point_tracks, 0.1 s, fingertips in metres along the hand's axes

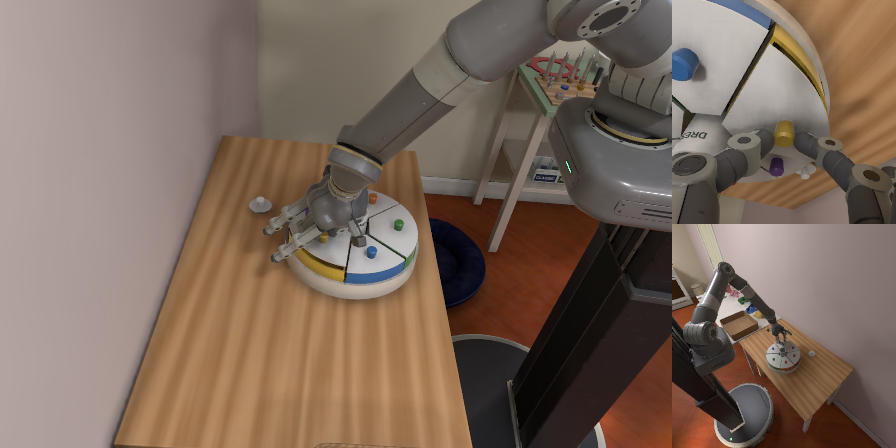R -24 15 1051, -22 45 86, -91 21 -34, 18, tips 0 -21 176, 30 111 168, 0 20 178, -30 108 169. Camera 812, 9 -76 -65
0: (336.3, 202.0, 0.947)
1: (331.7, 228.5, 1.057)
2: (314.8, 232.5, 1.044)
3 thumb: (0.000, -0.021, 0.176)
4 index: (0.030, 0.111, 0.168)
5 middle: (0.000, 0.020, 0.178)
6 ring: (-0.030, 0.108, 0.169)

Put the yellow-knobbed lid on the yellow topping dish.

0: (334.1, 206.1, 0.949)
1: (327.5, 232.2, 1.058)
2: (317.1, 234.8, 1.050)
3 thumb: (0.000, -0.019, 0.175)
5 middle: (0.000, 0.015, 0.177)
